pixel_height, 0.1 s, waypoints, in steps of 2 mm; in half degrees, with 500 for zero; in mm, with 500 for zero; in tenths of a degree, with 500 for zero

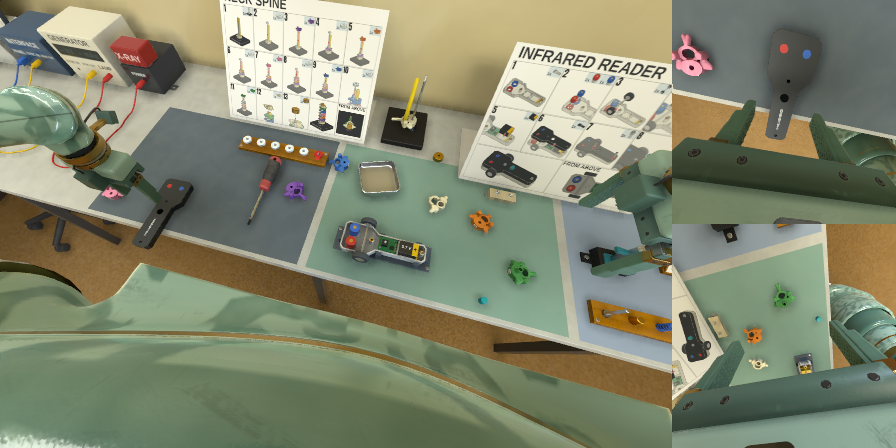R 398 357 162, 0 100 0, -26 0 -96, 110. L -432 476 313, 0 100 1, 97 0 -26, 70. Base. Camera 1362, 0 89 45, 100 0 0

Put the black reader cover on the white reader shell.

R597233502500500501500 L143195437500500501500 B500500500
